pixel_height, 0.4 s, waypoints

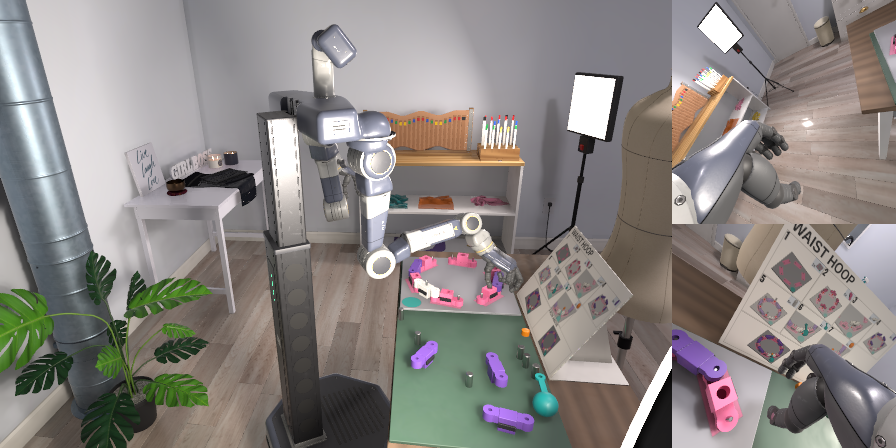R 484 739 1239, 0 100 0, 95 0 -32, 49, tips 15 15 124, 24 78 125, 6 79 125, -10 40 66, -21 39 60. L 49 636 1883, 0 100 0, -91 0 -42, 49, tips 15 -15 124, 21 -79 125, 4 -79 125, -12 -79 122, -28 -81 109. Base. Camera 849, -2 38 93, 100 4 0

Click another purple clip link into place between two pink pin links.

R500310109500484501499t500500500i500500499m500500500r500500500l500500500 L353193212500500500501t500501500i500500500m500500500r500500500l500500500 B500500500
